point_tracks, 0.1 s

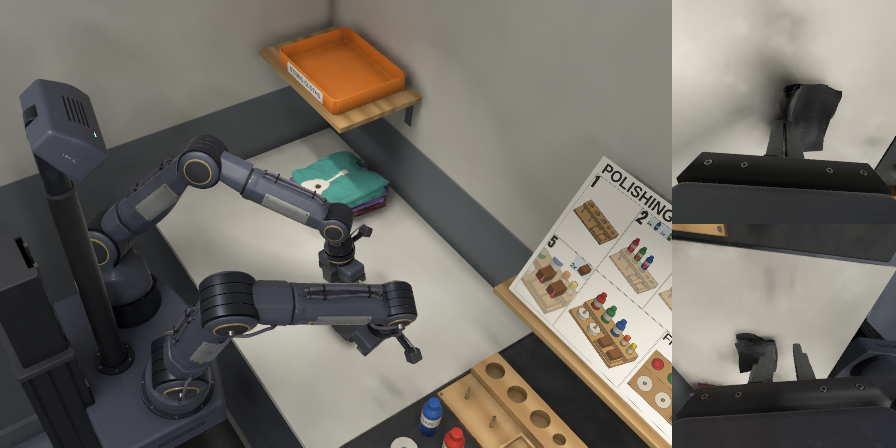R 67 247 1519, -19 46 87, -72 53 -44, 25. L 21 171 1725, 9 78 62, 65 43 -63, 3. Base. Camera 1404, 3 -70 -72
0: (381.4, 322.5, 1.415)
1: (374.9, 335.5, 1.529)
2: (359.6, 348.6, 1.510)
10: (339.7, 257.2, 1.651)
11: (347.0, 297.8, 1.718)
12: (340.6, 293.1, 1.732)
base: (0.000, 0.000, 0.000)

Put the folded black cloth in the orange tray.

0: (373.6, 322.5, 1.413)
1: (370.6, 335.9, 1.527)
2: (354.6, 350.7, 1.506)
10: (341.8, 253.2, 1.633)
11: (347.1, 293.3, 1.704)
12: (340.5, 287.5, 1.719)
